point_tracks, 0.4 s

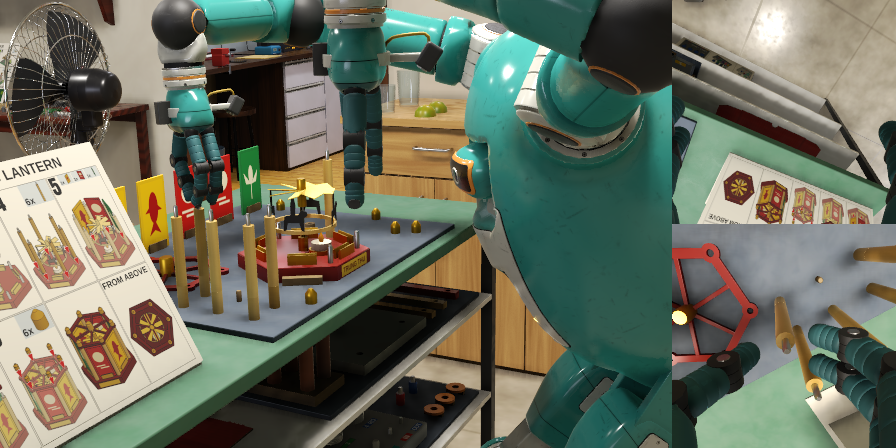R -197 -44 1299, 7 97 21, 54 14 -83, 32, tips 0 -25 145, 12 24 146, -12 25 146. L 24 -48 921, 4 97 25, -9 25 -96, 126, tips 0 75 145, 12 -74 147, -12 -74 147. Base. Camera 445, -4 -97 -26
0: (186.5, 106.4, 1.273)
1: (187.9, 189.5, 1.320)
2: (203.4, 193.8, 1.277)
3: (0.000, -0.025, 0.145)
4: (0.012, 0.024, 0.146)
5: (-0.012, 0.025, 0.146)
10: (355.3, 53.6, 0.891)
11: (353.7, 191.2, 0.851)
12: (363.7, 161.4, 0.992)
13: (0.000, 0.075, 0.145)
14: (0.012, -0.074, 0.147)
15: (-0.012, -0.074, 0.147)
base: (0.000, 0.000, 0.000)

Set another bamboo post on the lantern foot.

0: (188.3, 128.1, 1.281)
1: (191.1, 210.5, 1.324)
2: (203.2, 214.3, 1.290)
3: (0.000, -0.020, 0.145)
4: (0.012, 0.018, 0.147)
5: (-0.012, 0.018, 0.147)
